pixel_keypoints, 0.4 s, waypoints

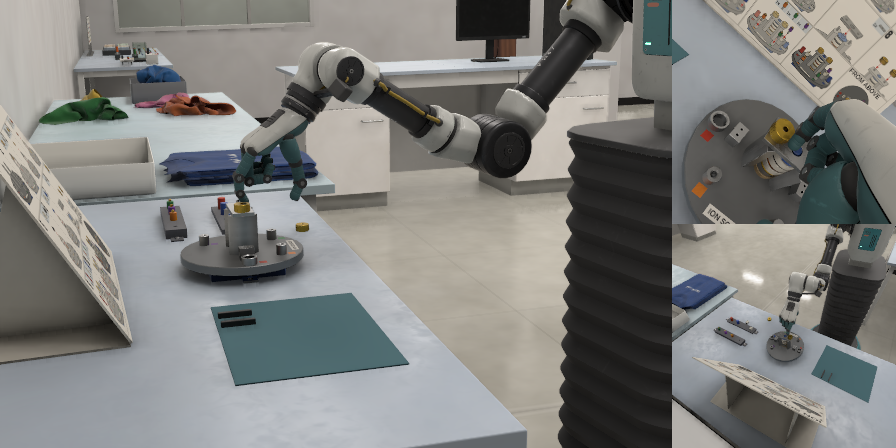R -102 -41 1363, 2 97 25, -92 12 -38, 44, tips 14 7 120, 13 89 121, 6 43 74, -10 40 66, -21 39 59. Base. Camera 407, -2 -97 -25

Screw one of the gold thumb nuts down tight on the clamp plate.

R433348484454461484418467484t502500500i503495501m500501499r500500500l500500500 B500500500
